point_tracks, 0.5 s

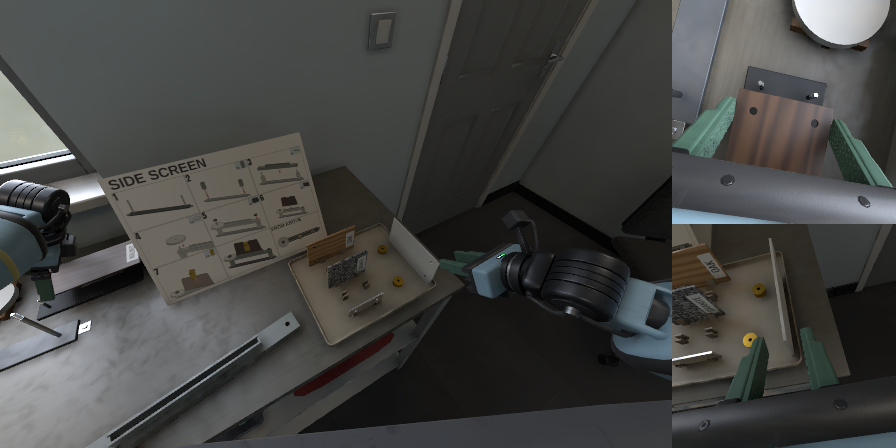R 242 75 514, -36 -1 93, 88 -35 33, 32. L -643 123 564, -40 78 48, -51 -62 60, 89. Base. Head -4 47. Camera 558, 0 -69 -73
0: (511.8, 270.2, 0.402)
1: (443.2, 264.6, 0.506)
2: (461.5, 254.4, 0.523)
10: (41.8, 237.2, 0.507)
11: (54.3, 260.1, 0.597)
12: (46.0, 296.6, 0.532)
base: (0.000, 0.000, 0.000)
head: (-0.075, 0.814)

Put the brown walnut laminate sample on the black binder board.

0: (511.8, 270.3, 0.402)
1: (443.2, 264.7, 0.505)
2: (461.5, 254.4, 0.523)
10: (24.8, 244.2, 0.500)
11: (40.1, 268.6, 0.586)
12: (31.0, 301.6, 0.529)
